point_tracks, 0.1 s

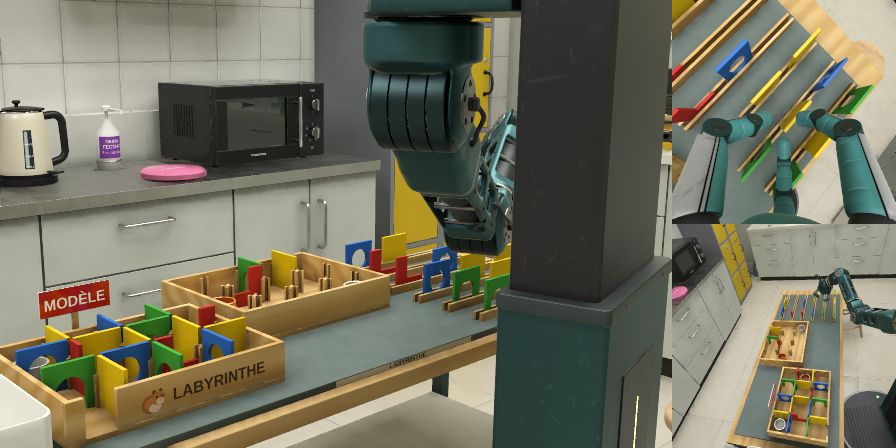R 283 15 1634, 18 78 60, 83 20 -52, 34, tips 0 -25 152, 22 13 152, -22 12 152. Base. Camera 486, 0 -98 -20
0: (480.4, 179.2, 1.562)
1: (472.5, 228.1, 1.647)
2: (498.9, 234.0, 1.620)
3: (0.000, -0.025, 0.152)
4: (0.022, 0.013, 0.152)
5: (-0.022, 0.012, 0.152)
base: (0.000, 0.000, 0.000)

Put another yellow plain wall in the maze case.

0: (501.7, 178.2, 1.551)
1: (496.8, 231.4, 1.628)
2: (522.7, 236.8, 1.594)
3: (0.000, -0.026, 0.153)
5: (-0.022, 0.013, 0.152)
